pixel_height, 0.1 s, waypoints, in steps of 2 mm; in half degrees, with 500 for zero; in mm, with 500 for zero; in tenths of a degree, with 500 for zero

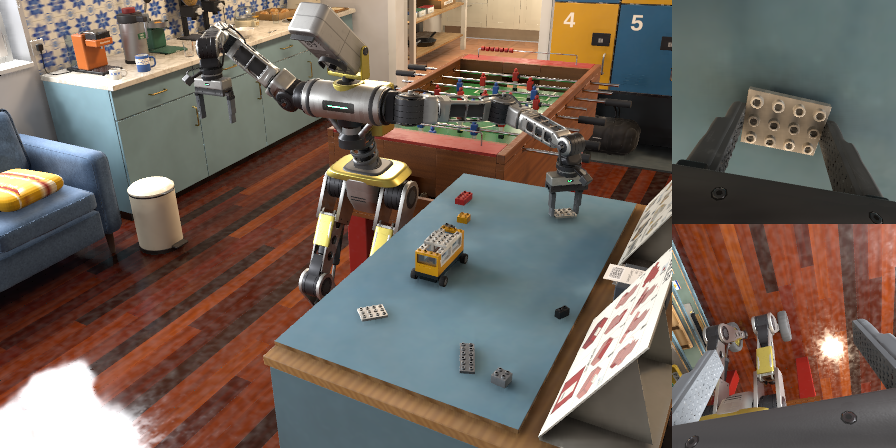R -398 601 1971, 0 100 0, -85 0 53, 110. L 633 888 1782, 0 100 0, -100 0 -7, 63. Base. Camera 1743, -2 45 89, 100 5 0

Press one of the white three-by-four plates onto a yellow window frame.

R216116571 L551202448500510500490 B500500500
